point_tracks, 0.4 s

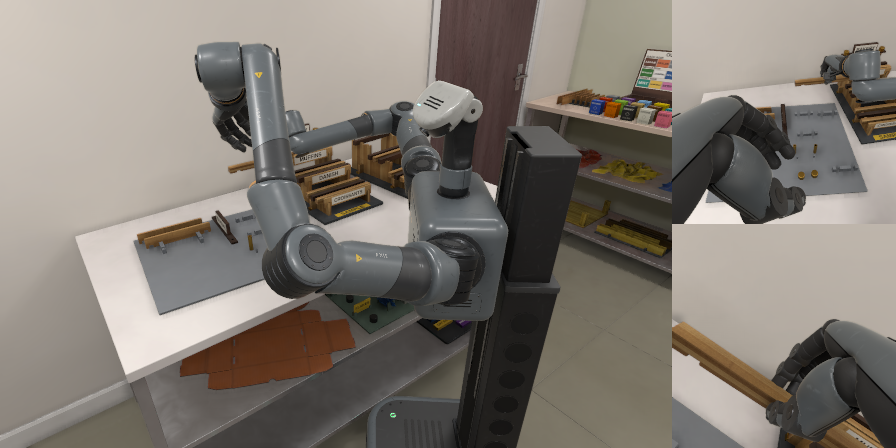R -245 -216 1467, -21 72 66, -56 -64 52, 12, tips 17 33 123, 25 61 124, 6 61 124, -14 61 121. L -166 -181 923, 45 59 67, 70 23 -68, 29, tips 17 -24 123, 26 -70 125, 6 -70 124, -15 -70 121. Base. Camera 728, -3 -88 -48
0: (265.7, 127.2, 1.388)
1: (264.0, 161.0, 1.459)
2: (259.5, 155.7, 1.475)
3: (0.017, 0.033, 0.123)
4: (0.025, 0.061, 0.124)
5: (0.006, 0.061, 0.124)
6: (-0.014, 0.061, 0.121)
10: (220.5, 92.0, 0.843)
11: (263.2, 138.1, 0.907)
12: (249.6, 135.7, 0.940)
13: (0.017, -0.024, 0.123)
14: (0.026, -0.070, 0.125)
15: (0.006, -0.070, 0.124)
16: (-0.015, -0.070, 0.121)
base: (0.000, 0.000, 0.000)

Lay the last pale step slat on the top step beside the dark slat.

0: (294.9, 114.1, 1.452)
1: (291.0, 145.8, 1.527)
2: (288.0, 142.6, 1.537)
3: (0.019, 0.053, 0.116)
4: (0.024, 0.049, 0.120)
5: (0.006, 0.057, 0.122)
6: (-0.014, 0.058, 0.120)
10: (220.4, 92.1, 0.843)
11: (263.1, 138.1, 0.907)
12: (249.6, 135.8, 0.940)
14: (0.025, -0.069, 0.125)
16: (-0.014, -0.071, 0.121)
